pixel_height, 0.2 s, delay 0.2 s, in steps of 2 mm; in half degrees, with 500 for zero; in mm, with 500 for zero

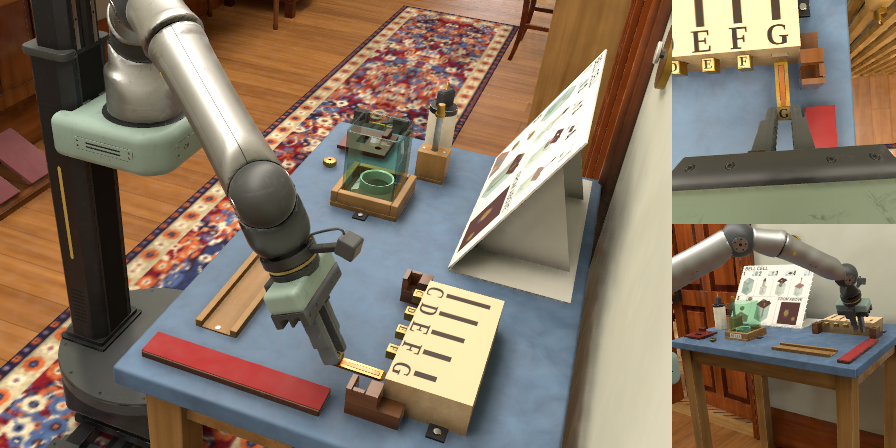R 42 643 704, 43 89 -16, -35 0 -94, 15. Camera 1493, 4 54 84, 100 -7 0

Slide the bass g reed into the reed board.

R364358425500500501485
